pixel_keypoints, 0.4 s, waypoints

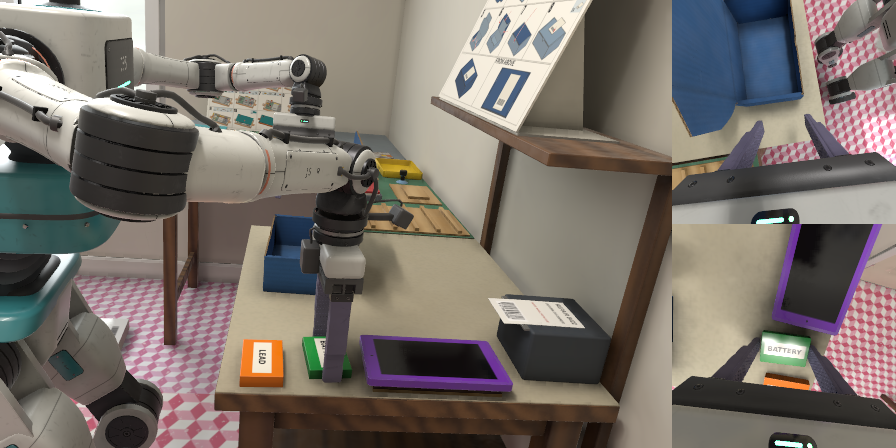R -13 175 766, -9 94 32, 17 33 -93, 88. L -78 -63 1188, -8 100 4, -100 -7 -6, 76. Base. Camera 424, 9 -94 -32

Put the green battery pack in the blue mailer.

R498568500484660496495720505 L467370500 B500500500
